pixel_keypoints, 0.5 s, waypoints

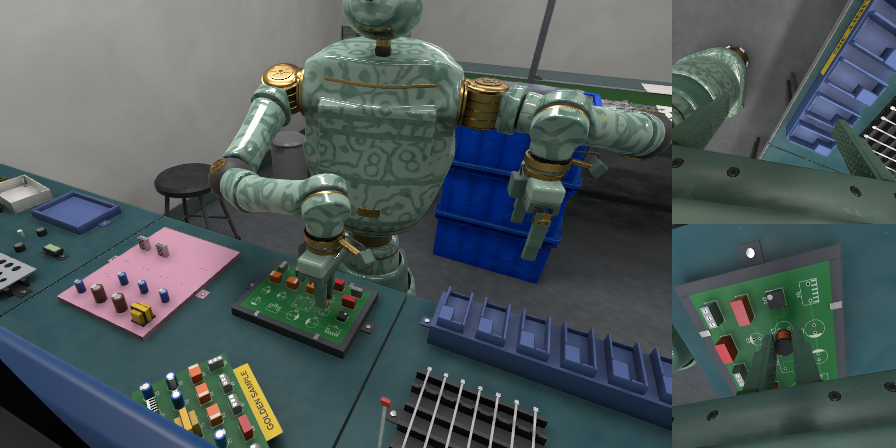R -22 138 761, -2 84 54, -43 48 -76, 18. L 340 17 730, -2 84 55, -21 53 -82, 110. Base. Camera 574, 2 -84 -54

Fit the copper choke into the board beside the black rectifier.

R488541512491609508484625514 L704423500 B500500500
